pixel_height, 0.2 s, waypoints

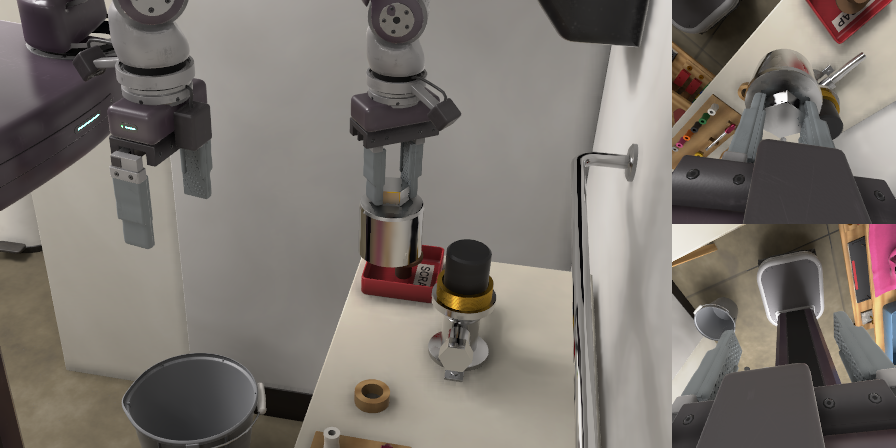R -160 440 744, 0 100 0, -40 0 -92, 94. L 74 525 941, 1 100 0, 92 0 40, 36. Camera 758, 1 52 85, 100 -1 0

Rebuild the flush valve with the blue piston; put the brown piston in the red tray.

R169207318500500500500 L410169262500482500464
